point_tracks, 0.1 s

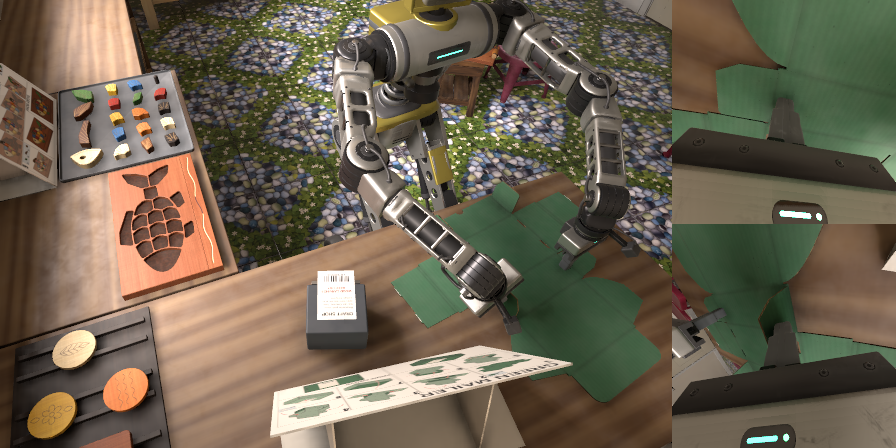R 340 152 935, 47 32 83, -72 68 14, 0. L 529 91 1038, 0 65 76, -85 40 -34, 0. Base. Camera 867, 0 -64 -77
0: (488.3, 284.7, 0.836)
1: (502.8, 293.4, 0.934)
2: (495.4, 299.7, 0.937)
10: (587.7, 229.3, 0.947)
11: (562.3, 264.4, 1.035)
12: (568.2, 260.7, 1.042)
base: (0.000, 0.000, 0.000)

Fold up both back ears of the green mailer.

0: (510.2, 272.6, 0.856)
1: (512.9, 290.1, 0.957)
2: (505.3, 296.0, 0.957)
10: (585.6, 232.6, 0.955)
11: (560.5, 267.0, 1.044)
12: (566.4, 263.3, 1.050)
base: (0.000, 0.000, -0.001)
